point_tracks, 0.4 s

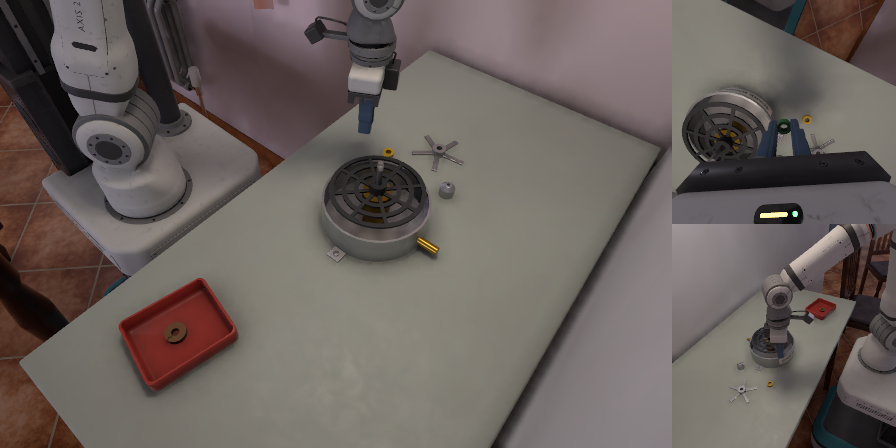R 51 -174 760, -1 62 79, 22 -77 60, 18. Camera 604, 1 -62 -79
0: (370.0, 55.6, 0.665)
1: (363.2, 127.3, 0.748)
2: (367.2, 113.3, 0.771)

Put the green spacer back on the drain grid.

0: (384.8, 60.0, 0.576)
1: (375.7, 138.9, 0.662)
2: (378.7, 126.8, 0.679)
